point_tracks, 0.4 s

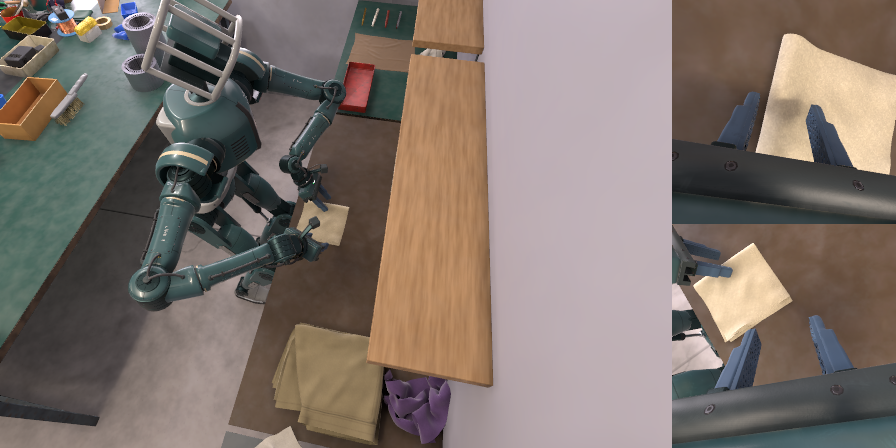R -57 52 1113, 38 -4 92, 82 49 -31, 50. L -37 -79 1365, 55 58 60, -18 79 -59, 48. Base. Camera 1929, 0 -53 -85
0: (297.2, 244.0, 1.002)
1: (306.8, 234.4, 1.124)
2: (325.3, 246.0, 1.102)
10: (305.4, 180.6, 1.293)
11: (323.1, 208.5, 1.345)
12: (326.6, 194.7, 1.385)
base: (0.000, 0.000, 0.000)

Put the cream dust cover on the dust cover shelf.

10: (305.3, 182.3, 1.301)
11: (322.9, 210.1, 1.353)
12: (326.5, 196.3, 1.393)
